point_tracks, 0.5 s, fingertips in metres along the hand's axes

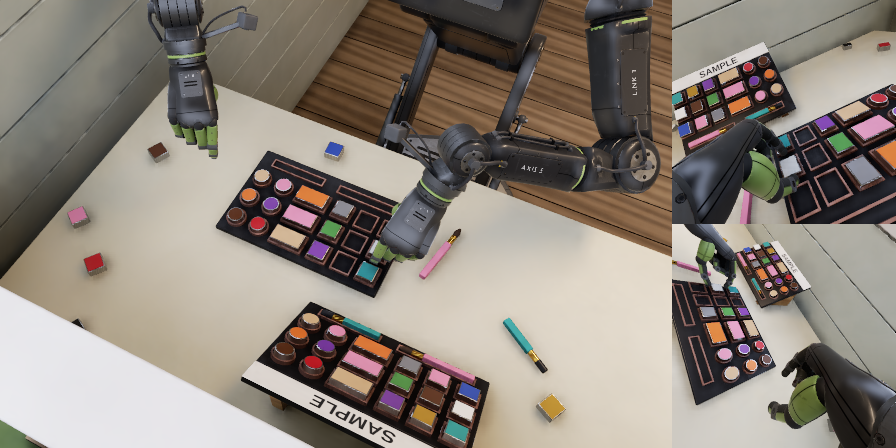R -209 -143 1076, 0 53 85, 14 84 -52, 26, tips 15 18 124, 15 75 125, 6 44 74, -10 40 66, -22 39 59. L 77 38 1064, -28 39 88, 45 -76 47, 19, tips 16 -23 124, 15 -70 125, 7 -44 64, -10 -43 57, -22 -41 52. Base. Camera 965, 0 -52 -85
0: (198.6, 88.5, 0.974)
1: (211.1, 128.3, 1.088)
2: (212.3, 149.1, 1.064)
3 thumb: (0.015, 0.018, 0.124)
4 index: (0.015, 0.075, 0.125)
5 middle: (0.006, 0.044, 0.074)
6 ring: (-0.010, 0.040, 0.066)
7 little: (-0.022, 0.039, 0.059)
10: (407.8, 217.4, 0.958)
11: (385.4, 236.5, 1.073)
12: (375.7, 254.7, 1.054)
13 thumb: (0.016, -0.023, 0.124)
14 index: (0.015, -0.070, 0.125)
15 middle: (0.007, -0.044, 0.064)
16 ring: (-0.010, -0.043, 0.057)
17 little: (-0.022, -0.041, 0.052)
base: (0.000, 0.000, 0.000)

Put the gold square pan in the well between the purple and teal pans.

0: (198.6, 88.5, 0.974)
1: (211.1, 128.1, 1.088)
2: (212.2, 149.2, 1.064)
10: (430.6, 221.2, 0.904)
11: (408.8, 240.2, 1.021)
12: (396.0, 261.6, 1.000)
13 thumb: (0.015, -0.019, 0.124)
14 index: (0.015, -0.075, 0.125)
15 middle: (0.006, -0.044, 0.074)
16 ring: (-0.010, -0.041, 0.064)
17 little: (-0.021, -0.039, 0.059)
